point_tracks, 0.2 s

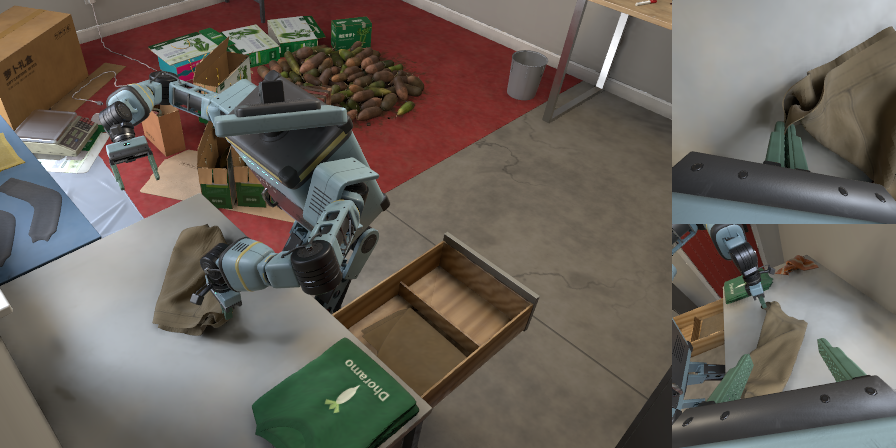R -565 -125 1728, 38 91 -15, -88 31 -36, 90. L -298 245 1652, -2 73 68, -58 -56 59, 3. Base. Camera 1558, 2 -74 -68
0: (124.6, 142.3, 1.747)
1: (157.3, 174.1, 1.748)
2: (119.1, 185.0, 1.709)
10: (221.6, 283.3, 1.570)
11: (224.5, 309.7, 1.658)
12: (228.4, 315.1, 1.645)
base: (0.000, 0.000, 0.000)

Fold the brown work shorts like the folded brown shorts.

0: (124.6, 142.4, 1.747)
1: (157.3, 174.3, 1.748)
2: (119.1, 185.2, 1.709)
10: (220.3, 276.9, 1.555)
11: (223.5, 304.2, 1.642)
12: (226.8, 309.0, 1.630)
